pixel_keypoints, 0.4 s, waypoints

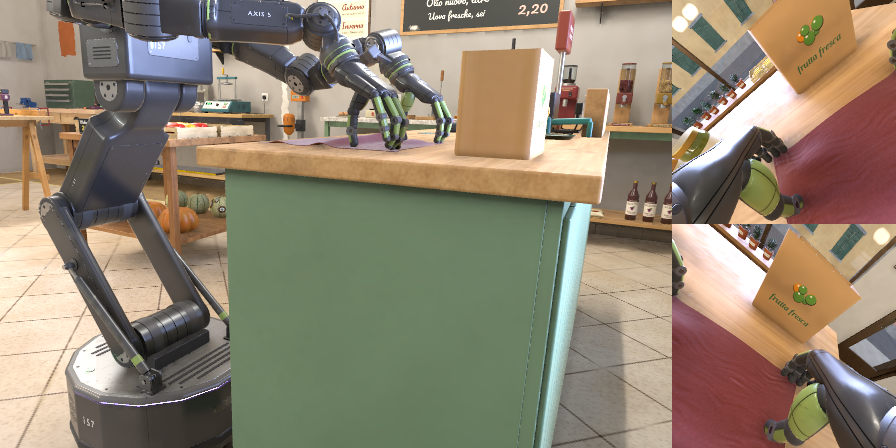R 69 -149 881, -2 97 24, 88 13 -46, 64, tips 15 7 124, 21 87 125, 4 85 124, -12 86 121, -28 87 110. L 186 -193 1081, -2 97 23, -88 -12 46, 63, tips 15 -8 124, 21 -86 125, 4 -87 125, -12 -85 122, -27 -88 109. Camera 948, 2 -97 -23

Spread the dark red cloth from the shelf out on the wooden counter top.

R534237494514342490550343497t500508501i500491500m500495501r500493500l500495500 L582257498563342497596342499t500500500i500500500m500501500r500500500l500500500
